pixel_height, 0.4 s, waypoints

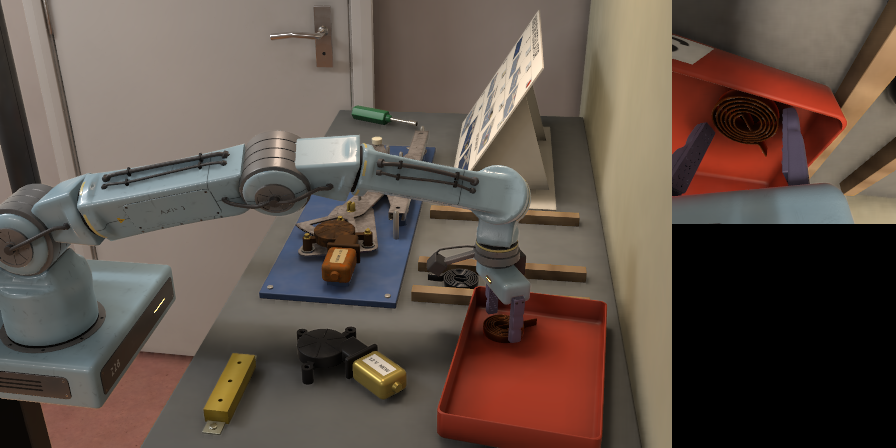R 219 713 1087, 0 100 0, -25 0 97, 71. Base. Camera 727, -2 46 89, 100 4 0

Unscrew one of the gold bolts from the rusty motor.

R475263077500510500460
